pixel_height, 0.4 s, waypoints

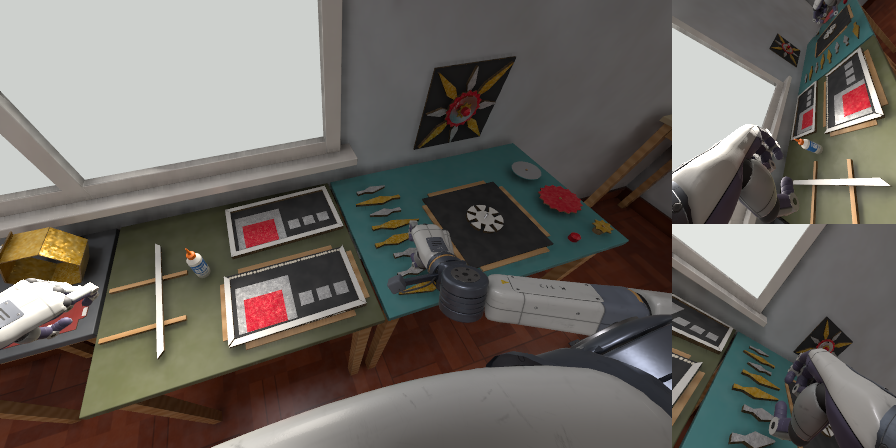R 183 554 368, -2 91 42, -5 -42 91, 15, tips 17 26 106, 17 68 108, 7 43 74, -10 41 66, -21 39 59. L -458 483 186, -12 91 40, -63 25 -74, 15, tips 17 -26 106, 17 -68 107, 7 -43 74, -9 -40 66, -21 -39 59. Base. Camera 726, 0 78 62, 100 0 0

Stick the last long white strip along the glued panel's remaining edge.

R411247172t500500500i500501500m500500500r500500500l500500500 L157264185483472472501t500500500i500501500m500500500r500500500l500500500 B500500500
